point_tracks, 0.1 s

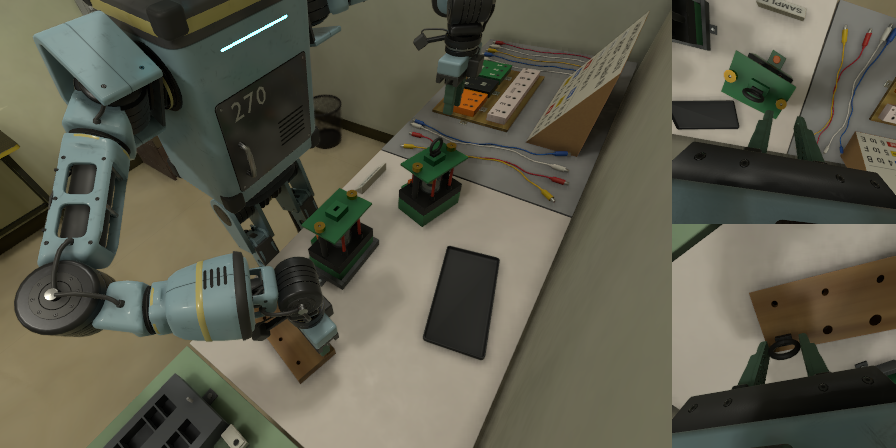R -40 234 707, 10 65 75, -64 -54 55, 41. L 266 -273 803, 10 65 75, 59 -65 48, 30. Base. Camera 731, -10 -65 -75
0: (305.6, 311.5, 0.616)
1: (324.7, 350.5, 0.690)
2: (306.2, 328.5, 0.723)
10: (460.1, 49.7, 0.713)
11: (456.0, 98.3, 0.815)
12: (446.5, 108.8, 0.791)
base: (0.000, 0.000, 0.000)

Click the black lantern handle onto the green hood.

0: (304.6, 308.6, 0.608)
1: (322.5, 346.5, 0.684)
2: (306.7, 327.9, 0.713)
